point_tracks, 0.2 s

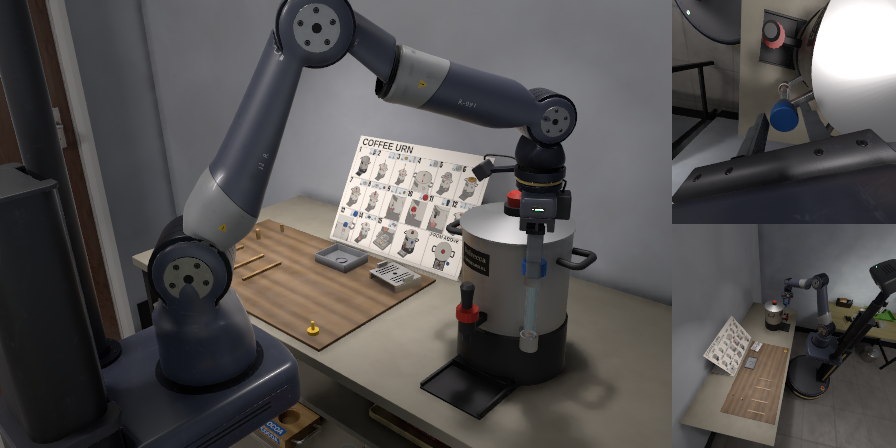R 299 58 919, 6 93 37, 29 -37 88, 46. Base. Camera 1460, -6 -92 -38
0: (537.7, 186.3, 0.874)
1: (532.3, 271.0, 0.890)
2: (532.5, 252.4, 0.948)
base: (0.000, 0.000, 0.000)

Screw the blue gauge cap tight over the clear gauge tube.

0: (538.2, 186.7, 0.874)
1: (536.6, 270.7, 0.891)
2: (529.6, 253.5, 0.946)
